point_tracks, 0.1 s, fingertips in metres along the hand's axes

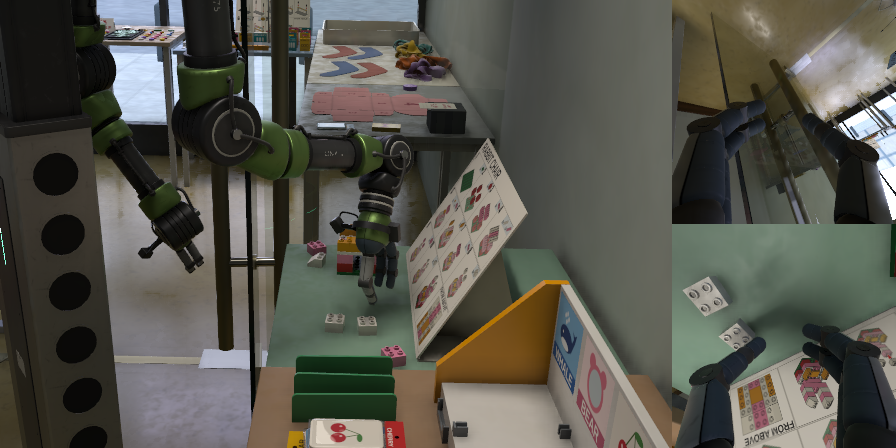R 76 114 1379, 8 89 45, 41 -44 80, 40, tips 0 -29 145, 12 28 147, -12 28 147. L -337 69 1720, 7 49 87, -66 -63 41, 41, tips 0 29 145, 12 -28 147, -12 -28 147. Base. Camera 1436, 2 -93 -37
0: (373.2, 227.1, 1.325)
1: (371.1, 295.3, 1.355)
2: (383.4, 278.3, 1.403)
3 thumb: (0.000, -0.029, 0.145)
4 index: (0.012, 0.028, 0.147)
5 middle: (-0.012, 0.028, 0.147)
10: (170.0, 227.6, 1.616)
11: (175.7, 245.1, 1.732)
12: (191.4, 262.7, 1.707)
13 thumb: (0.000, 0.029, 0.145)
14 index: (0.012, -0.028, 0.147)
15 middle: (-0.012, -0.028, 0.147)
base: (0.000, 0.000, 0.000)

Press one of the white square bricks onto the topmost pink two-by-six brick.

0: (370.8, 234.3, 1.298)
1: (370.1, 305.7, 1.318)
2: (371.3, 289.1, 1.372)
4 index: (0.012, 0.028, 0.146)
5 middle: (-0.012, 0.028, 0.146)
10: (170.0, 227.6, 1.616)
11: (175.6, 245.1, 1.732)
12: (191.5, 262.8, 1.707)
13 thumb: (0.000, 0.029, 0.146)
14 index: (0.012, -0.029, 0.146)
15 middle: (-0.012, -0.029, 0.146)
